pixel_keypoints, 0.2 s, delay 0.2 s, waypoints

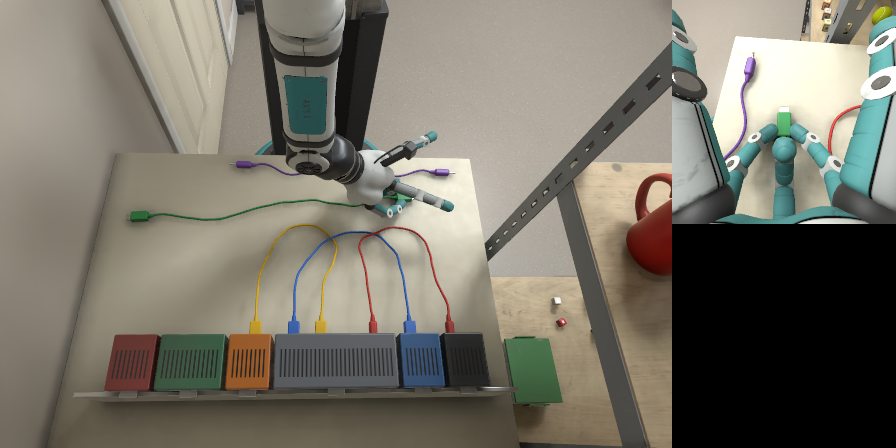R 123 -56 851, 65 25 72, -54 82 21, 91, tips 0 -124 123, 112 -36 129, 10 10 145, 13 -17 93, -13 -7 145. Base. Camera 756, 6 -43 -90

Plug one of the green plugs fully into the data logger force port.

R526409450580410456550474454t500500499i500500500m488490491r500500500l513507491 B501500500
